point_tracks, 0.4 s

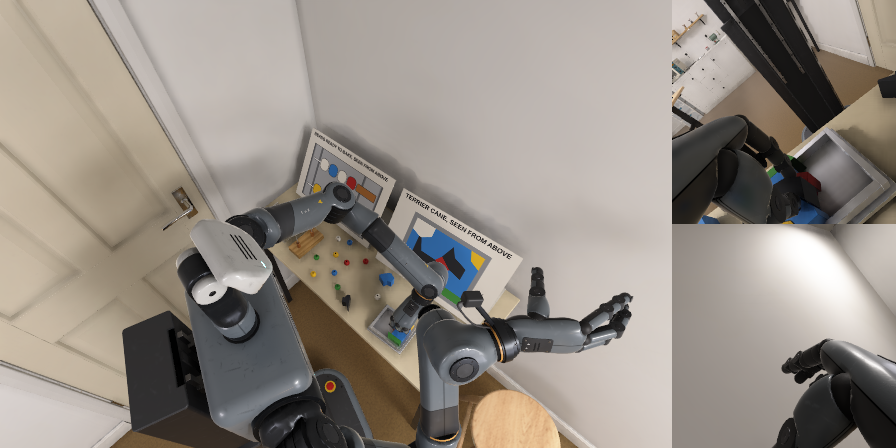R 375 101 596, 65 -58 50, 74 31 -59, 96, tips 17 -13 122, 29 106 123, 6 107 125, -18 107 121. L 205 315 1209, 8 59 81, 72 -59 36, 4, tips 17 -32 123, 25 -60 124, 6 -45 64, -14 -43 57. Base. Camera 1249, -9 -58 -81
0: (547.6, 345.0, 0.536)
1: (536.8, 273.5, 0.631)
2: (620.1, 304.5, 0.562)
3: (0.017, -0.013, 0.122)
4: (0.029, 0.106, 0.123)
5: (0.006, 0.107, 0.125)
6: (-0.018, 0.107, 0.121)
10: (402.7, 307.3, 1.113)
11: (402.6, 320.3, 1.214)
12: (397.6, 325.5, 1.205)
13: (0.017, -0.032, 0.123)
14: (0.025, -0.060, 0.124)
15: (0.006, -0.045, 0.064)
16: (-0.014, -0.043, 0.057)
base: (0.000, 0.000, 0.000)

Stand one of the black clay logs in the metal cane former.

10: (402.6, 307.9, 1.115)
11: (402.2, 321.2, 1.215)
12: (397.9, 325.5, 1.208)
13: (0.019, -0.042, 0.120)
14: (0.024, -0.050, 0.121)
15: (0.006, -0.045, 0.063)
